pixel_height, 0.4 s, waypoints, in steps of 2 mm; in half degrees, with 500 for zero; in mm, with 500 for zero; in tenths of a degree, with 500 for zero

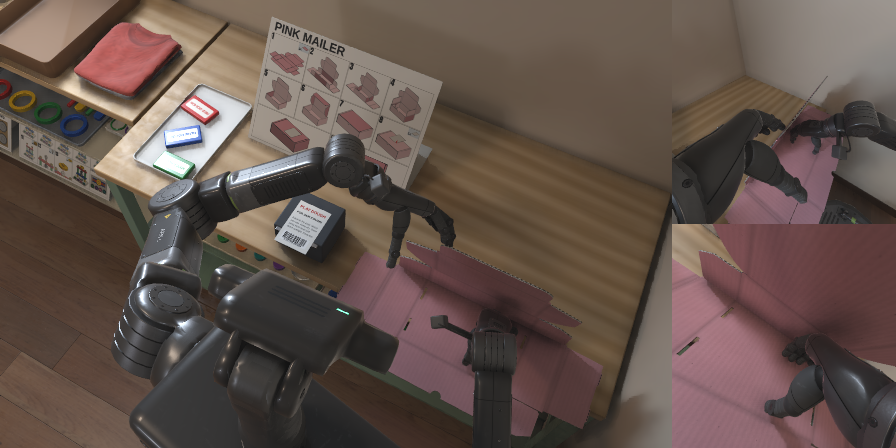R 295 1164 462, -8 100 0, 48 4 88, 74, tips 15 2 124, 21 92 125, 4 91 125, -12 93 122, -28 94 107. L 164 944 543, 20 78 -60, -94 -4 -35, 96, tips 15 12 123, 21 -98 126, 4 -106 125, -13 -107 122, -28 -104 102. Base. Camera 1924, 1 84 54, 100 -1 0

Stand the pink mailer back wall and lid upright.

R472345374496500503503t501500500i500500500m501508502r500500500l500501499 L405277481508518501500t500500501i500503500m500499500r500501500l500500500 B500500500
